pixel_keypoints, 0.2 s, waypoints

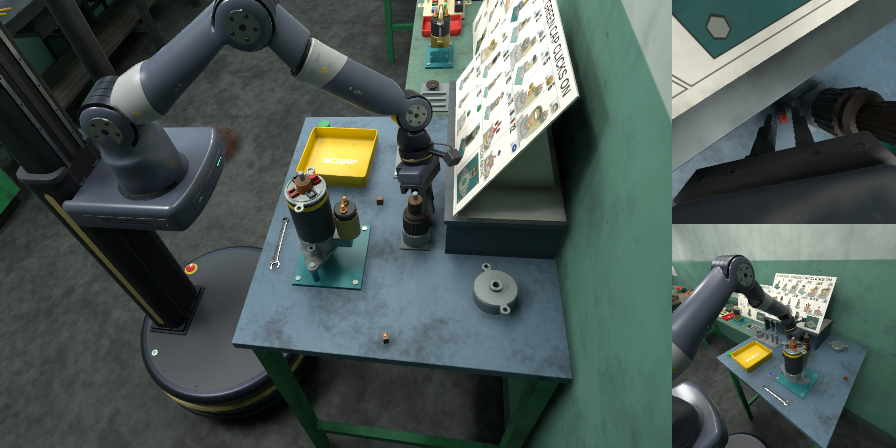R 192 -25 994, 23 85 47, -47 52 -71, 24. Base. Camera 793, -14 -63 -76

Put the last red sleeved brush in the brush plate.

R581404501591477495586486507 B500500500
